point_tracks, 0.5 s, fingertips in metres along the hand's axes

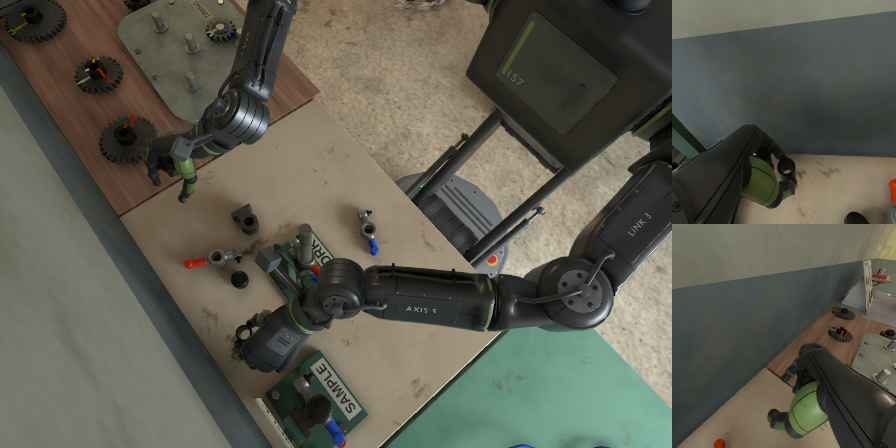R -294 -64 741, -31 71 63, -85 -51 15, 27, tips 15 18 124, 15 76 126, 6 43 74, -10 40 66, -21 39 59. L -150 183 694, -49 11 87, 47 -80 37, 10, tips 15 -29 124, 15 -65 125, 7 -44 68, -10 -40 61, -20 -39 55. Camera 796, 6 -37 -93
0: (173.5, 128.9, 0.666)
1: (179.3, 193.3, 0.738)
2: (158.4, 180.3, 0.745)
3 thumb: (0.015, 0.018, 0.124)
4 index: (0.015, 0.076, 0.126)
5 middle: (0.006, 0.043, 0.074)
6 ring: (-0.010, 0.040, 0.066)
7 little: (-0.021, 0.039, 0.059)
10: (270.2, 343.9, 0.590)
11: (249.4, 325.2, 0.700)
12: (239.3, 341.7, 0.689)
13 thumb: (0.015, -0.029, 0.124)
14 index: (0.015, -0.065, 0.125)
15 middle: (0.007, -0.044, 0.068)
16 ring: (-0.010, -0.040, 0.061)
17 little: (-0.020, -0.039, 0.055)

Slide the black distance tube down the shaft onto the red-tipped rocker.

0: (173.4, 128.8, 0.666)
1: (179.2, 193.1, 0.738)
2: (158.4, 180.1, 0.745)
3 thumb: (0.015, 0.017, 0.125)
4 index: (0.014, 0.075, 0.125)
5 middle: (0.006, 0.044, 0.074)
10: (288.1, 298.0, 0.508)
11: (254.4, 294.9, 0.611)
12: (249.4, 308.1, 0.603)
13 thumb: (0.016, -0.041, 0.120)
14 index: (0.017, -0.052, 0.121)
15 middle: (0.007, -0.044, 0.064)
16 ring: (-0.010, -0.041, 0.057)
17 little: (-0.021, -0.040, 0.052)
